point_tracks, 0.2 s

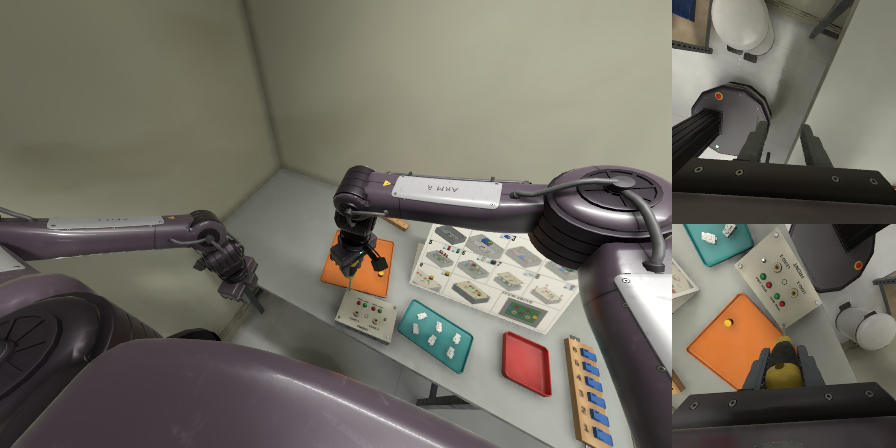R 43 120 614, 0 65 76, -79 47 -40, 33. L -259 204 673, 0 63 77, 23 -75 62, 42. Base. Head 20 50. Camera 753, 0 -64 -77
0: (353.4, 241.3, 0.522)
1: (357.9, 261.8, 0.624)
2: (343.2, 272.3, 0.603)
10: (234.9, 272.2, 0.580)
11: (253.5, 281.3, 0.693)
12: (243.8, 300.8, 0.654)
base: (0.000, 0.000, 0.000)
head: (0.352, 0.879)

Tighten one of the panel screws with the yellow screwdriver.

0: (353.8, 241.4, 0.523)
1: (353.6, 265.0, 0.619)
2: (347.8, 269.0, 0.611)
10: (235.0, 272.2, 0.581)
11: (253.5, 281.3, 0.693)
12: (243.7, 300.8, 0.654)
